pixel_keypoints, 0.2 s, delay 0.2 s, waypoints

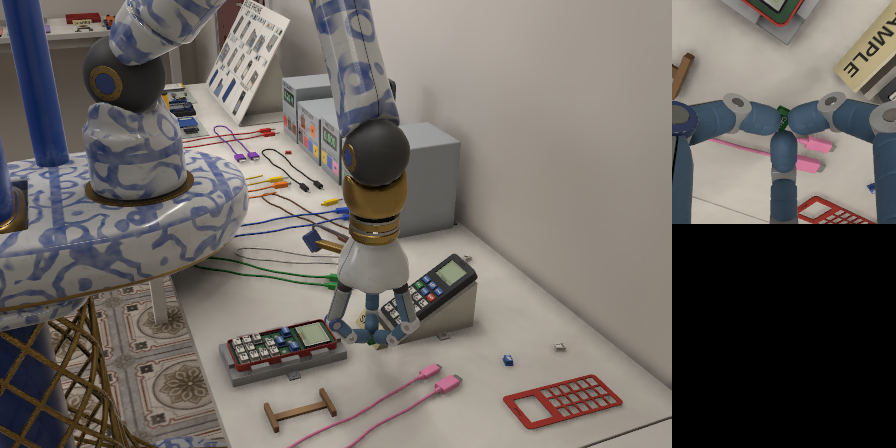R 45 146 859, 0 90 44, 90 -20 40, 8, tips 0 -12 133, 11 6 133, -11 6 133. Base. Camera 567, 0 -89 -45

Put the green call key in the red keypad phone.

R455527531451650532465644527t500509493i487492489m513493490 B499500500
